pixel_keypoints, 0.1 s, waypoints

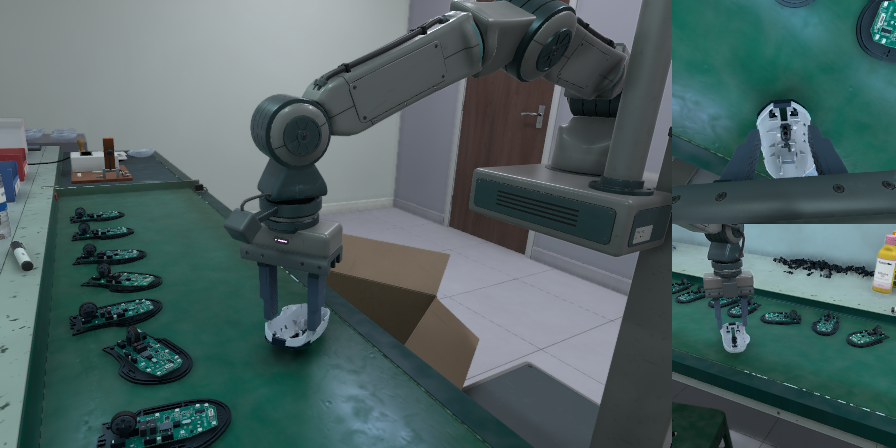R -54 110 536, -2 94 35, -93 -15 34, 49. Camera 314, 4 -96 -29

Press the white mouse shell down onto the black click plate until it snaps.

R455502510482646507432628506
